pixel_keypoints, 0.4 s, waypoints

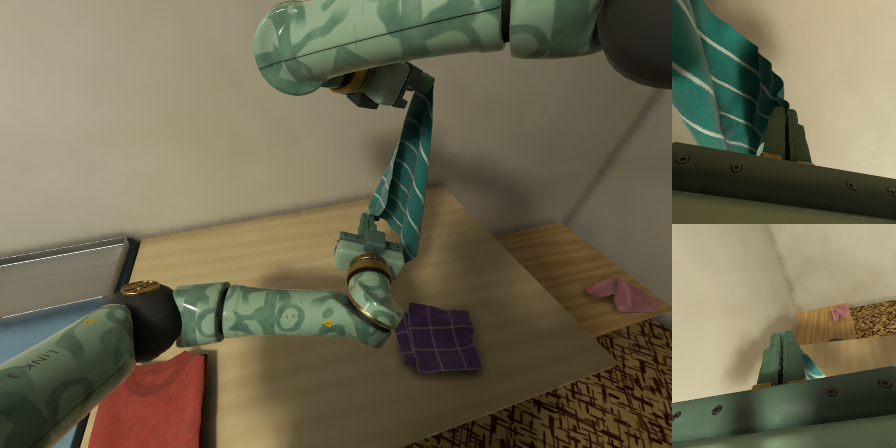R 126 -208 422, 81 -12 58, 49 69 -54, 2. L 61 -6 567, 6 -63 77, -97 -22 -10, 2. Base. Head 0 42. Camera 1403, 0 -74 -67

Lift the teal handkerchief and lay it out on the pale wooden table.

R544274411584328476589341488 L465533413485482450492490449 B500500500
